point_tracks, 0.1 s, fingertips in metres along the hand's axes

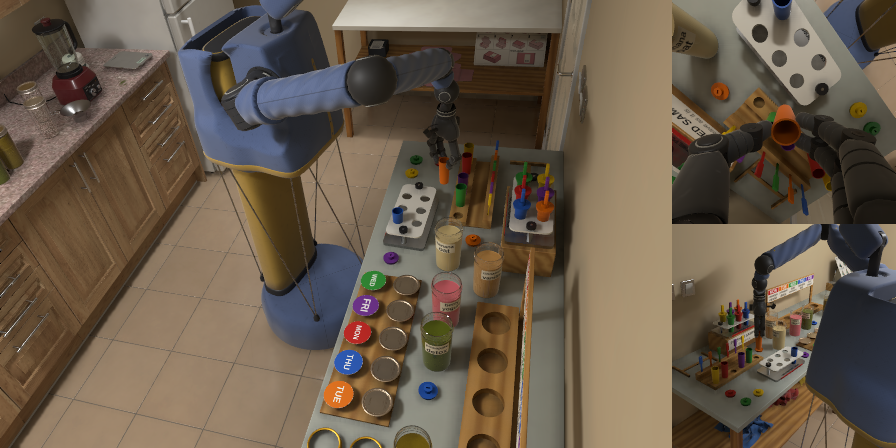R 367 -215 1908, 11 73 68, -46 -57 68, 27, tips 0 -25 176, 15 24 178, -15 24 178. Base. Camera 1397, -11 -73 -68
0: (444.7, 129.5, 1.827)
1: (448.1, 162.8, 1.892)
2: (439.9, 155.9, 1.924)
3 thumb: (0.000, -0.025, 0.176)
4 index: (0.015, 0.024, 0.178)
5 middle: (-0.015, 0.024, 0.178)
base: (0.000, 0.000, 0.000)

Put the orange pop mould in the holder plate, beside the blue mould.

0: (435.9, 141.5, 1.810)
1: (437.5, 173.8, 1.880)
2: (432.6, 168.6, 1.903)
3 thumb: (0.000, -0.013, 0.172)
4 index: (0.015, 0.015, 0.175)
5 middle: (-0.015, 0.014, 0.175)
